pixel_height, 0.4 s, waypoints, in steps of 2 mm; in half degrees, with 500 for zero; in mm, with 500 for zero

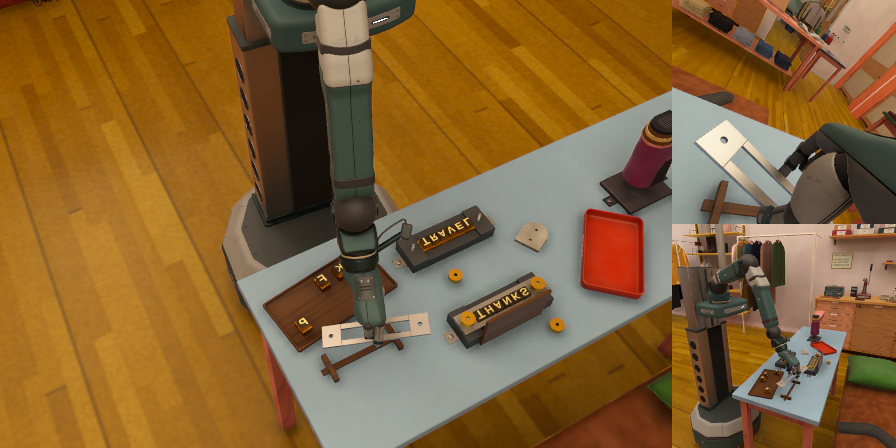R 62 1094 576, 9 100 0, 4 -1 -100, 24, tips 15 19 124, 16 72 125, 6 45 63. Camera 1894, -1 80 59, 100 1 0

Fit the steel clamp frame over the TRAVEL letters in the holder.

R417265403501476500486t501514498i501488497m500500500
